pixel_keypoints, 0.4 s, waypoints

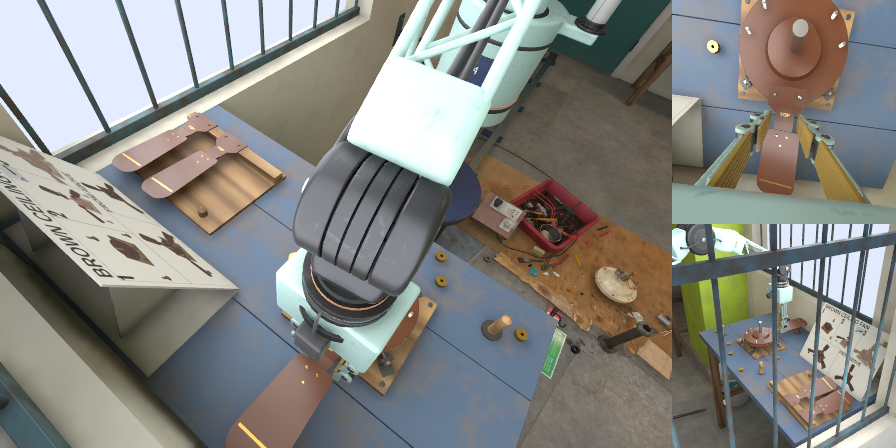R -16 192 517, -12 58 81, 80 54 -27, 52. Camera 610, 12 -58 -81

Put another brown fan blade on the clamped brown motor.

R531627454497649466534701458
